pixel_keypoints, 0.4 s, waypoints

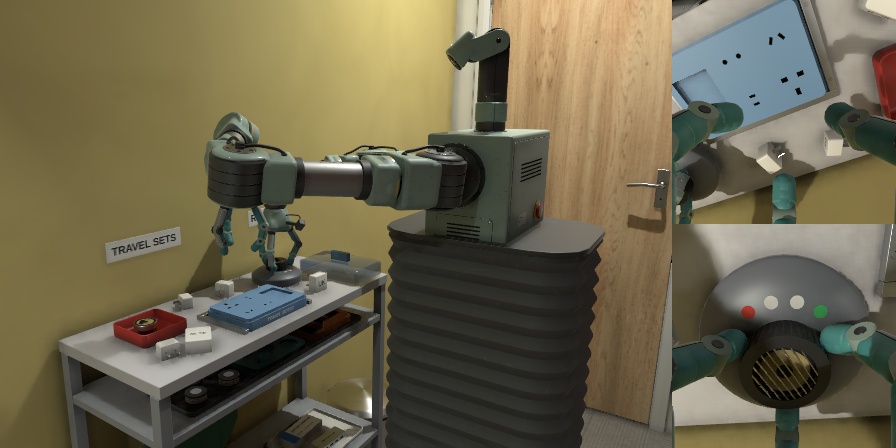R -159 102 1463, 0 98 22, -94 8 -34, 56, tips 0 -36 146, 34 16 146, -29 20 146. L -218 44 1191, -4 97 24, -48 19 -86, 62, tips 0 39 147, 34 -20 147, -34 -19 147. Base. Camera 472, 0 -98 -22

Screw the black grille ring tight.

R439491500456553501424558498t500494500i503504500m493502500 L400448500387535498413522502t500500500i500500500m499500500 B500500500
